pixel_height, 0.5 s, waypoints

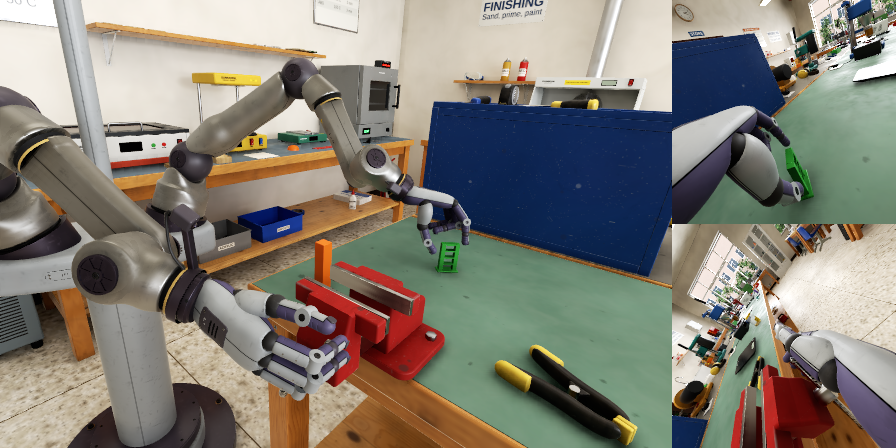R -1 258 373, 86 17 47, 41 31 -86, 0, tips 71 105 88, 27 97 125, 5 103 133, -16 97 127. L 265 310 745, 33 92 -21, -94 30 -13, 31, tips 16 -14 137, 26 -87 138, 6 -36 98, -11 -31 88. Camera 376, 1 35 94, 100 -4 0

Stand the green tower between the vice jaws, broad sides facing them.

R326315118500500500500t500500500i500499501m500500500r500499500 L446246055500500500495t500495500i500504500m500500500r500500500
